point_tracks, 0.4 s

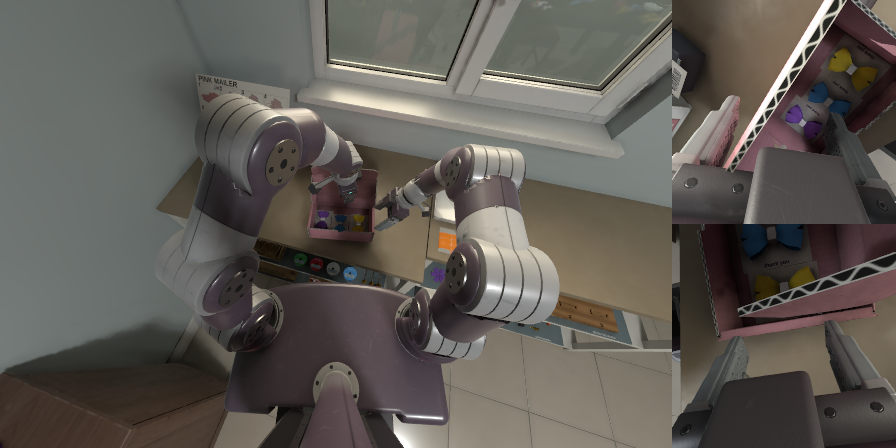R 154 -24 798, -47 40 79, 8 -87 49, 78. L 26 -120 715, 3 9 100, 28 96 -10, 85. Base. Camera 764, 0 -49 -87
0: (401.8, 199.9, 0.703)
1: (378.4, 228.2, 0.774)
2: (378.0, 204.8, 0.822)
10: (343.4, 173.8, 0.596)
11: (347.9, 201.0, 0.710)
12: (338.7, 170.2, 0.721)
base: (0.000, 0.000, 0.000)

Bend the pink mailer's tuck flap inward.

0: (400.6, 201.3, 0.708)
1: (377.8, 229.5, 0.779)
2: (377.5, 206.1, 0.827)
10: (342.8, 182.4, 0.609)
11: (347.8, 199.2, 0.734)
12: (338.9, 167.9, 0.721)
